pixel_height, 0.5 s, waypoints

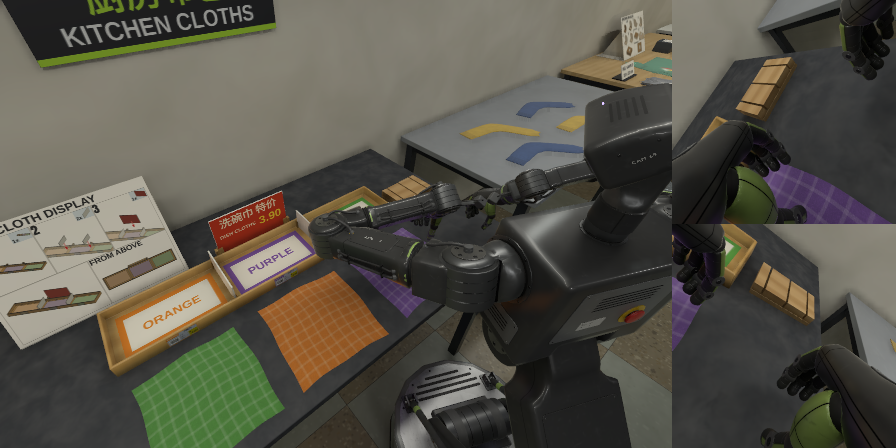R 435 685 781, -1 100 -1, -42 1 91, 45, tips 15 17 124, 21 77 126, 4 77 126, -12 78 122, -27 79 110. L 269 685 740, 0 100 0, 3 0 -100, 46, tips 15 -16 124, 21 -77 125, 4 -78 125, -12 -78 122, -27 -80 109. Base. Camera 764, -1 66 75, 100 2 0

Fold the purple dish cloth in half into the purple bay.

R476219079501500500501t500500500i500500500m500500500r500500500l500500500 L426228078500500500498t500500500r500500500l500500500 B485509648
